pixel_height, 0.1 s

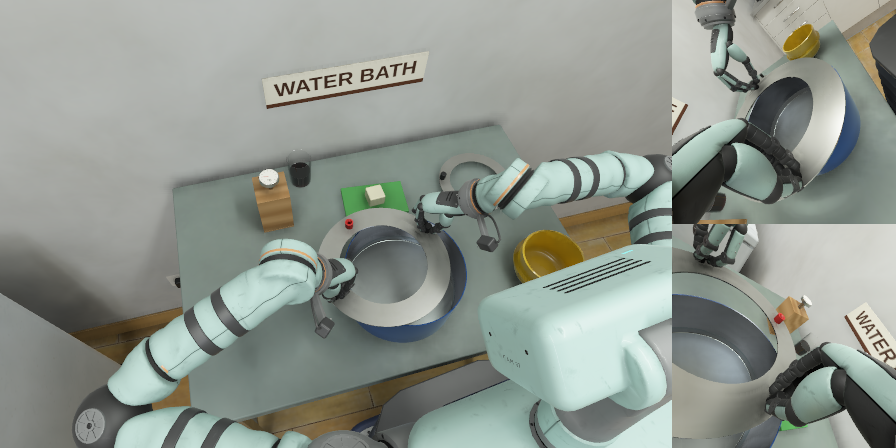R 183 702 421, -1 100 0, -87 -1 49, 5, tips 13 31 105, 18 47 105, 3 50 106. L 10 707 288, -6 100 -7, -72 -9 -69, 5, tips 12 -30 105, 19 -46 106, 3 -49 105. Base. Camera 870, 1 85 52, 100 -1 0

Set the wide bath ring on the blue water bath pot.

R447223164500501499495t500510497i499492497m501496499 L358289161500501500495t502489496i498509497m501504498 B500500500
